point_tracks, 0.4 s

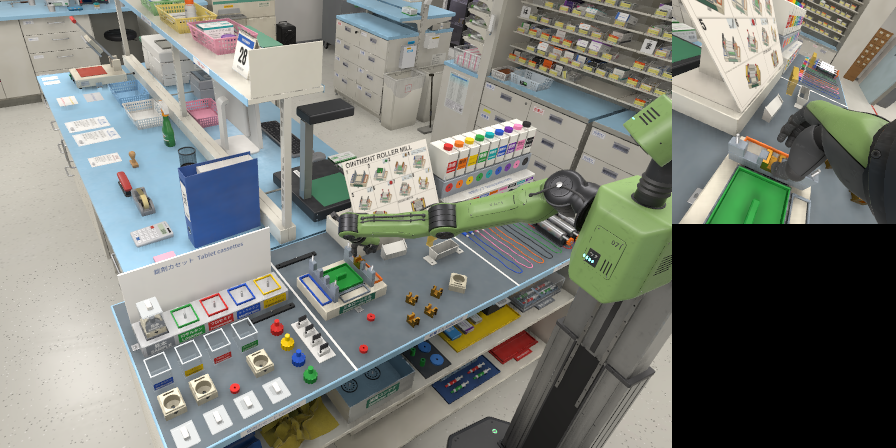R 87 97 1691, -18 67 72, 84 -28 46, 33, tips 15 23 124, 24 71 126, 6 71 125, -10 40 66. Base. Camera 1209, 5 -81 -58
0: (367.9, 228.1, 1.604)
1: (353.8, 253.2, 1.679)
2: (366.3, 248.6, 1.703)
3: (0.015, 0.023, 0.124)
4: (0.024, 0.071, 0.126)
5: (0.006, 0.071, 0.125)
6: (-0.010, 0.040, 0.066)
base: (0.000, 0.000, 0.000)

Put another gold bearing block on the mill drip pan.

0: (369.2, 219.1, 1.583)
1: (354.8, 245.0, 1.657)
2: (367.4, 240.5, 1.682)
3: (0.015, 0.022, 0.125)
